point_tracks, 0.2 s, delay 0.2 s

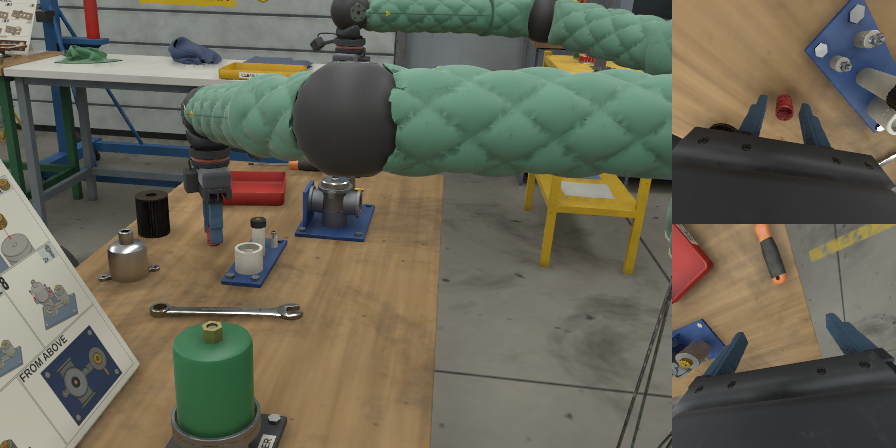R 27 -269 1543, -2 93 36, 30 -34 89, 110. L -214 12 1180, -3 93 36, 36 34 -87, 45. Camera 467, 2 -93 -36
0: (348.5, 51.7, 1.499)
1: (338.6, 110.9, 1.485)
2: (354.7, 100.5, 1.601)
10: (209.6, 163.4, 1.138)
11: (216.1, 236.3, 1.152)
12: (208.8, 223.3, 1.209)

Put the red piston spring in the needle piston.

0: (348.5, 51.7, 1.499)
1: (338.7, 110.9, 1.485)
2: (354.7, 100.5, 1.601)
10: (209.9, 163.4, 1.138)
11: (213.9, 231.7, 1.172)
12: (211.6, 227.7, 1.189)
